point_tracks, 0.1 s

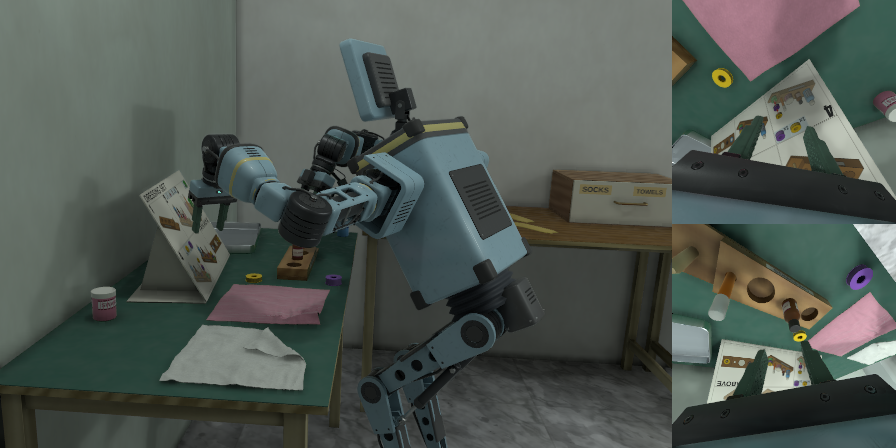R -100 -41 1807, -42 90 -13, 64 19 -75, 46. L -321 6 1535, -23 89 40, -76 9 -64, 57. Base. Camera 1316, 3 -97 -22
0: (318.4, 173.1, 1.823)
1: (294.5, 207.1, 1.832)
2: (307.9, 211.0, 1.782)
10: (214.4, 181.7, 1.487)
11: (193.2, 226.8, 1.510)
12: (220.8, 223.9, 1.560)
base: (0.000, 0.000, 0.000)

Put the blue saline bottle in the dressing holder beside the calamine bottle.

0: (322.8, 169.8, 1.869)
1: (301.6, 204.3, 1.884)
2: (314.3, 207.7, 1.833)
10: (205.2, 185.7, 1.441)
11: (181.2, 232.3, 1.457)
12: (208.9, 228.1, 1.517)
